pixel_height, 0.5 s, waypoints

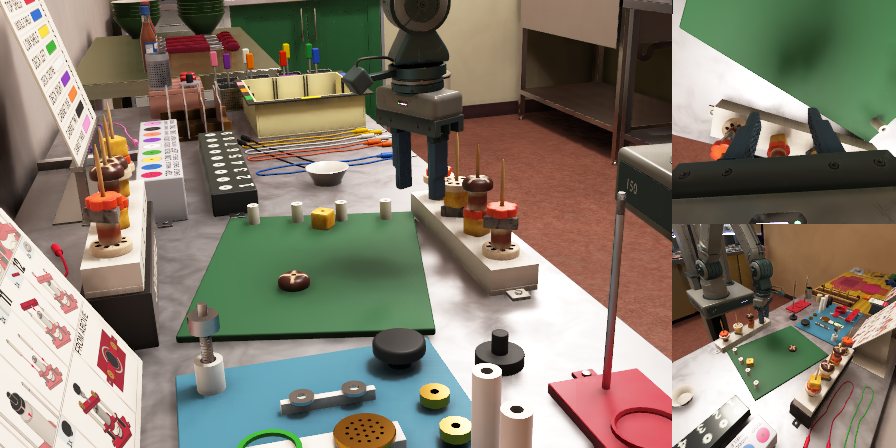R 91 302 943, 1 100 0, -59 0 81, 52. Base. Camera 422, -2 35 94, 100 5 0

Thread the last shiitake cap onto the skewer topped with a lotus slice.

R290248060499466501500 B500500500
